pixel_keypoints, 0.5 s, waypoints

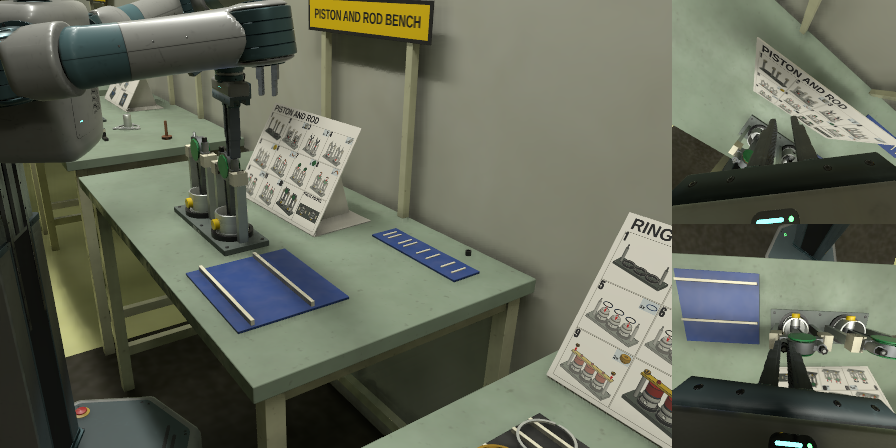R -240 -169 1365, -1 92 38, -47 -34 81, 12. L -188 -368 1619, -1 93 37, 98 8 -17, 26. Base. Camera 604, 1 -92 -38

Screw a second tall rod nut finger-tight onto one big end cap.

R394315501397394503398390498 L430234500440301500424300500 B500500500
